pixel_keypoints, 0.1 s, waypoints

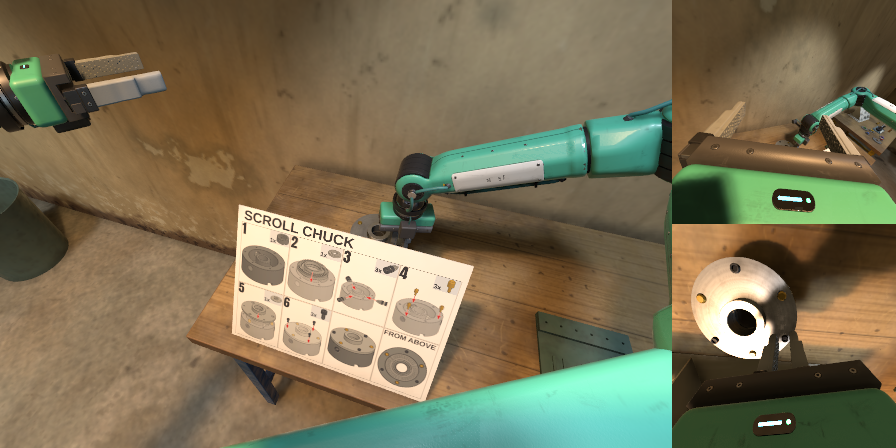R 150 48 751, -1 65 76, 100 4 -3, 17. L -247 -194 399, 80 -41 44, 60 51 -61, 110. Base. Camera 689, 0 -64 -76

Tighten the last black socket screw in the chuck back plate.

R570477499556534490567523509 L191304501 B500500500
